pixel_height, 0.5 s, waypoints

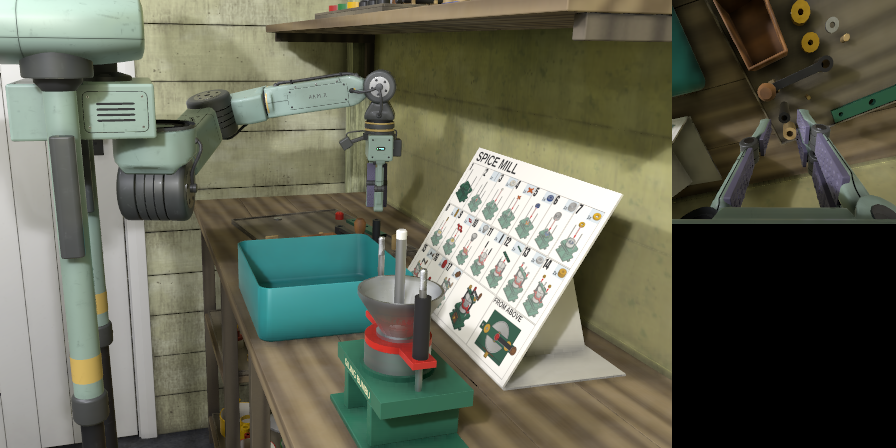R 95 327 1447, 0 100 0, -3 0 100, 32. Base. Camera 448, 0 25 97, 100 -1 0

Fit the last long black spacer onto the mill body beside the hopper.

R376217083 B500500500
